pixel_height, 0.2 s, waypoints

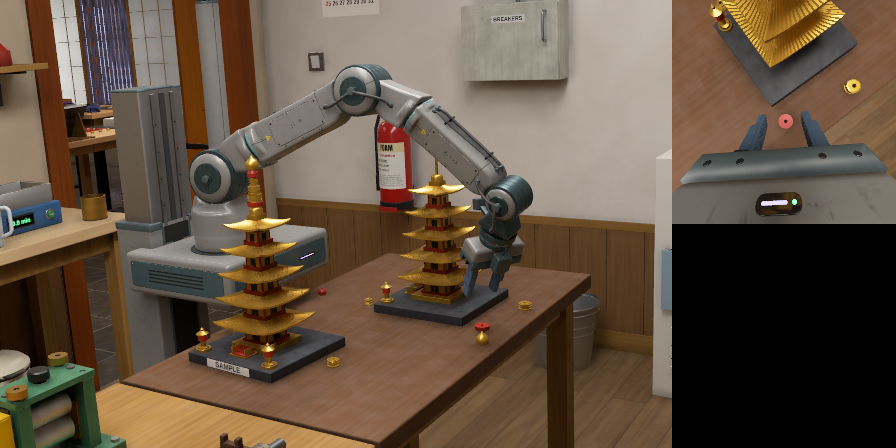R 254 541 1740, -19 88 43, 92 0 39, 49. Base. Camera 631, -1 22 98, 100 6 0

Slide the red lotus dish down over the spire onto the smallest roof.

R483302059503500501500 B500500500
